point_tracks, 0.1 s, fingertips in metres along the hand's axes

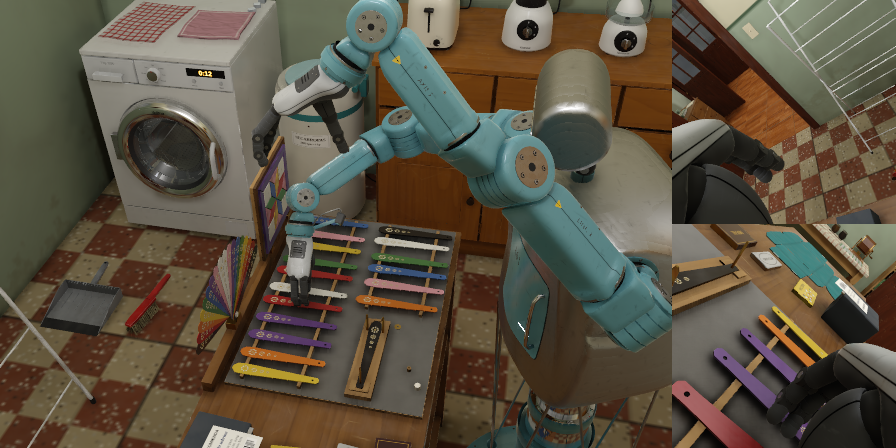R -71 160 1661, 6 80 60, -21 60 -77, 28, tips 15 26 124, 23 69 125, 7 68 125. L -48 -108 1065, 4 77 63, 99 -11 7, 96, tips 15 12 123, 21 -106 124, 4 -106 125. Base. Camera 1225, -4 -77 -63
0: (299.4, 252.5, 1.588)
1: (306.5, 286.1, 1.679)
2: (301.4, 300.2, 1.642)
3 thumb: (0.015, 0.026, 0.124)
4 index: (0.023, 0.069, 0.125)
5 middle: (0.007, 0.068, 0.125)
10: (296.4, 75.0, 0.989)
11: (341.4, 145.1, 1.069)
12: (262.5, 152.9, 1.060)
13 thumb: (0.015, 0.012, 0.123)
14 index: (0.021, -0.106, 0.124)
15 middle: (0.004, -0.106, 0.125)
base: (0.000, 0.000, 0.000)

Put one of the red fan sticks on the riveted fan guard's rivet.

0: (299.4, 254.0, 1.592)
1: (306.4, 287.3, 1.683)
2: (301.3, 301.6, 1.646)
3 thumb: (0.015, 0.025, 0.124)
